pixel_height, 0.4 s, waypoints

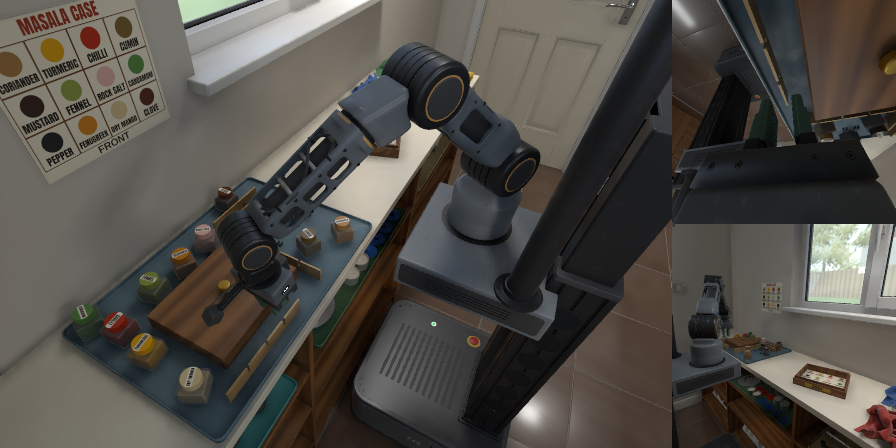R -104 596 418, 10 98 14, -83 0 56, 21. Base. Camera 703, 1 69 72, 100 -2 0

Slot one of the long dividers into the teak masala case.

R261327085500490500500 B500500500
